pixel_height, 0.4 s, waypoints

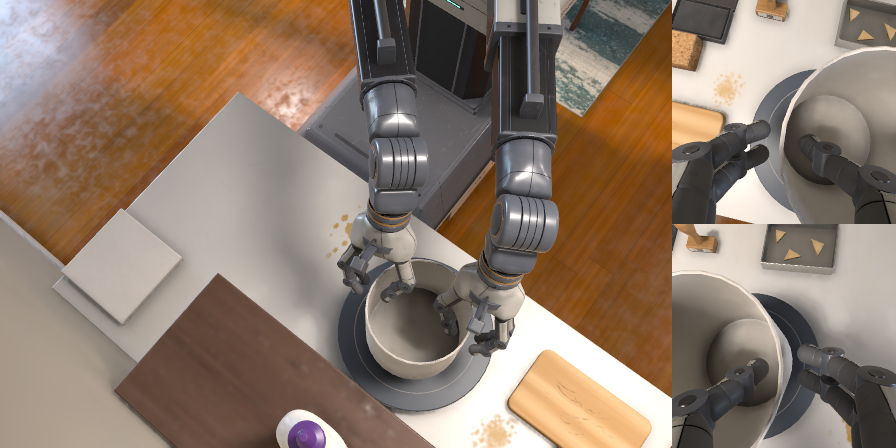R 9 1020 281, -13 91 -40, -89 8 46, 24, tips 0 -21 145, 12 19 146, -12 19 146. L 141 1019 207, -19 91 -36, -88 0 47, 24, tips 0 21 145, 12 -19 146, -12 -20 146. Camera 1177, -4 94 35, 100 5 0

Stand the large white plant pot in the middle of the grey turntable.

R372274200500500500532t500484501i500517501m500516501 L469326197500500500532t500515501i500483501m500485501
